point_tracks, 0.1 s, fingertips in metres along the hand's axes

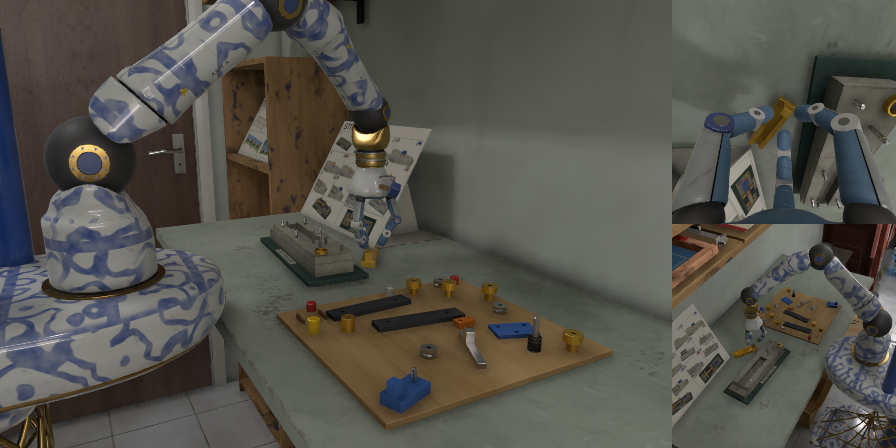R 69 31 1090, 1 97 24, -100 -1 8, 29, tips 0 -22 146, 20 11 146, -20 12 147. Base. Camera 351, -1 -97 -24
0: (369.6, 179.5, 1.061)
1: (381.4, 238.2, 1.088)
2: (357.1, 237.9, 1.092)
3 thumb: (0.000, -0.022, 0.146)
4 index: (0.020, 0.011, 0.146)
5 middle: (-0.020, 0.012, 0.147)
base: (0.000, 0.000, 0.000)

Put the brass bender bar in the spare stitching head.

0: (369.2, 181.6, 1.063)
1: (381.2, 240.2, 1.089)
2: (356.6, 239.7, 1.094)
4 index: (0.020, 0.012, 0.146)
5 middle: (-0.020, 0.012, 0.146)
